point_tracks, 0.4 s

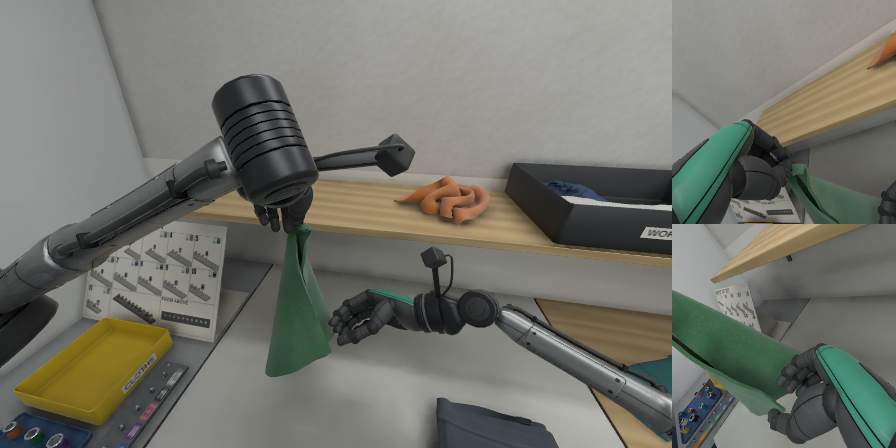R 8 183 466, -85 51 -10, -26 -24 93, 27, tips 15 26 124, 21 68 125, 4 68 125, -12 69 122, -27 71 109. L -59 2 394, -6 68 73, 16 73 -66, 0, tips 19 -55 118, 21 -62 128, 5 -43 120, -13 -47 121, -27 -49 109. Base. Head 0 24. Camera 1398, 0 -89 -46
0: (397.6, 291.6, 0.478)
1: (343.8, 338.1, 0.444)
2: (336.2, 321.2, 0.488)
3: (0.015, 0.026, 0.124)
4: (0.021, 0.068, 0.125)
5: (0.004, 0.068, 0.125)
6: (-0.012, 0.069, 0.122)
7: (-0.027, 0.071, 0.109)
10: (288.8, 152.2, 0.306)
11: (294.6, 229.2, 0.387)
12: (293.8, 219.1, 0.400)
13: (0.019, -0.055, 0.118)
14: (0.021, -0.062, 0.128)
15: (0.005, -0.043, 0.120)
16: (-0.013, -0.047, 0.121)
17: (-0.027, -0.049, 0.109)
base: (0.000, 0.000, 0.000)
head: (-0.001, 0.418)

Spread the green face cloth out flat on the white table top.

0: (393.5, 295.9, 0.480)
1: (339.6, 342.3, 0.446)
2: (332.5, 325.5, 0.490)
3: (0.015, 0.027, 0.124)
4: (0.021, 0.067, 0.125)
5: (0.004, 0.067, 0.125)
6: (-0.012, 0.068, 0.122)
7: (-0.027, 0.070, 0.109)
10: (289.0, 152.0, 0.306)
11: (294.8, 229.1, 0.387)
12: (293.9, 219.0, 0.400)
13: (0.020, -0.075, 0.105)
14: (0.019, -0.033, 0.115)
15: (0.005, -0.042, 0.120)
head: (0.000, 0.419)
